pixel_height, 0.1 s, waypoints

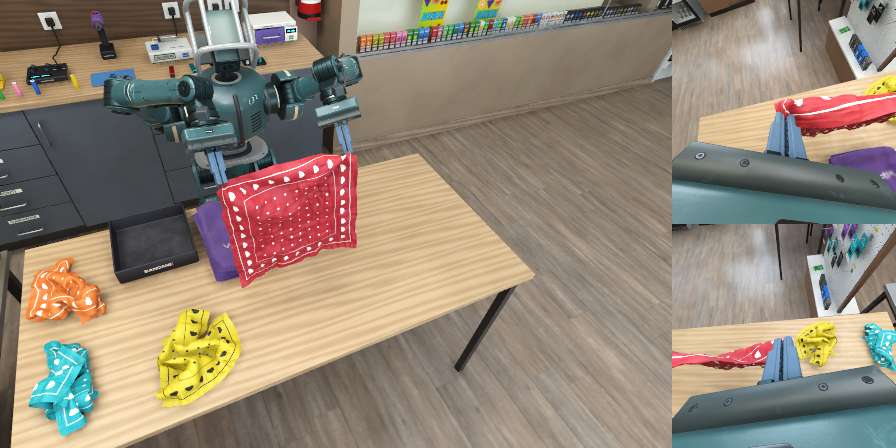R -230 615 726, 29 71 -64, -86 -10 -50, 2. L 66 617 868, 30 70 -65, -94 33 -8, 2. Base. Camera 1102, 4 72 70, 100 -6 0

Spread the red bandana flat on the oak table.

R219178487500500500498 L347149485501500500498 B500500500
